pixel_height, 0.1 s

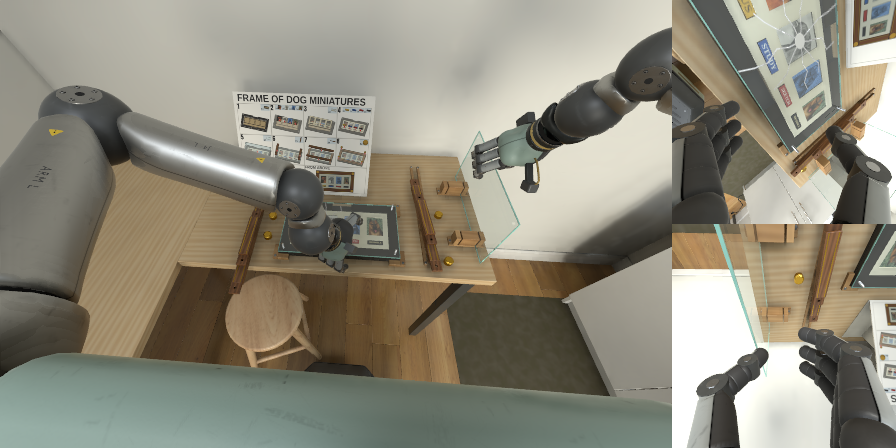R 368 410 461, -1 88 48, -100 0 -2, 35, tips 0 -27 145, 23 25 147, 0 25 147, -23 25 147. L 29 551 334, 30 85 43, 47 -52 71, 100, tips 0 59 145, 23 -58 147, 0 -58 147, -23 -58 147. Base. Head 4 54. Camera 645, 0 82 58, 100 0 0

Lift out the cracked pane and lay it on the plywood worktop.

R493163238502511502499t500500500i500500500m500500500r500500500 L353243090500500500501t500500500i500500500m500500500r500500500 B500500500 E499500
